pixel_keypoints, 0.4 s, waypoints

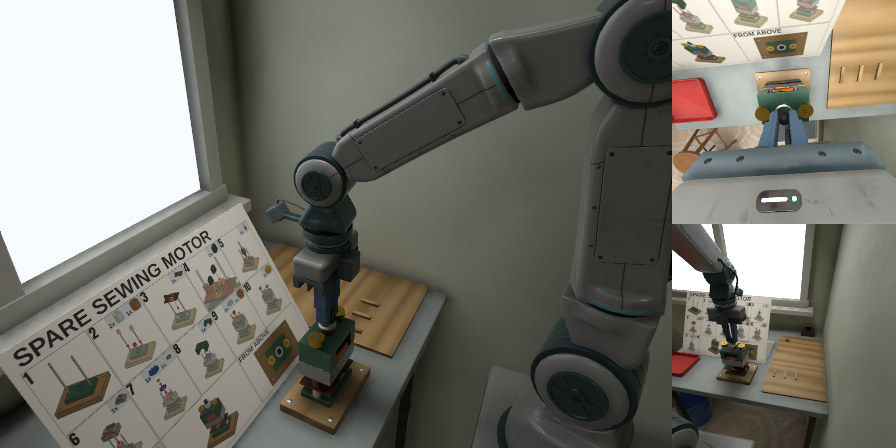R -14 132 690, -1 87 48, 46 -43 78, 15. Base. Camera 626, 1 -87 -48

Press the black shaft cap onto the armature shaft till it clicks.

R490530502483644497496618508
